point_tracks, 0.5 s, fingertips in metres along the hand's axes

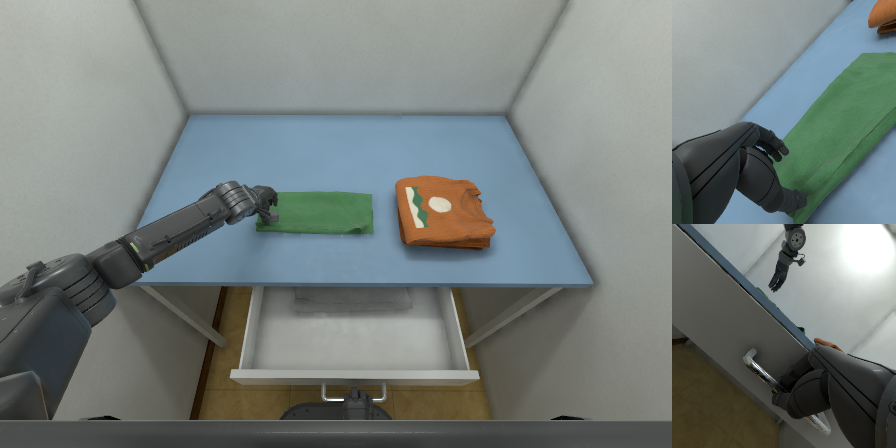R 32 401 681, 0 9 100, -1 -100 9, 0, tips 13 35 103, 18 44 106, 4 43 104, -10 44 103, -23 48 93. L -177 -32 796, 2 51 86, -17 85 -50, 47, tips 12 -9 105, 18 -69 105, 4 -69 105, -11 -69 102, -23 -71 92. Base. Head 0 54. Camera 1498, 0 -58 -82
0: (351.9, 429.6, 0.562)
1: (348.8, 402.8, 0.680)
2: (348.7, 393.6, 0.682)
3 thumb: (0.013, 0.035, 0.103)
4 index: (0.018, 0.044, 0.106)
5 middle: (0.004, 0.043, 0.104)
6 ring: (-0.010, 0.044, 0.103)
7 little: (-0.023, 0.048, 0.093)
10: (258.5, 182.7, 0.693)
11: (265.6, 221.5, 0.779)
12: (272.5, 200.8, 0.813)
13 thumb: (0.012, -0.009, 0.105)
14 index: (0.018, -0.069, 0.105)
15 middle: (0.004, -0.069, 0.105)
16 ring: (-0.011, -0.069, 0.102)
17 little: (-0.023, -0.071, 0.092)
base: (0.000, 0.000, 0.000)
head: (0.000, 0.951)

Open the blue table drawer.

0: (353.2, 445.3, 0.546)
1: (349.6, 415.3, 0.665)
2: (349.6, 405.9, 0.667)
3 thumb: (0.017, 0.065, 0.086)
4 index: (0.016, 0.025, 0.096)
5 middle: (0.004, 0.038, 0.100)
6 ring: (-0.010, 0.039, 0.101)
7 little: (-0.023, 0.042, 0.091)
10: (258.6, 182.8, 0.692)
11: (265.6, 221.6, 0.778)
12: (272.6, 200.9, 0.812)
13 thumb: (0.013, -0.009, 0.105)
16 ring: (-0.011, -0.070, 0.102)
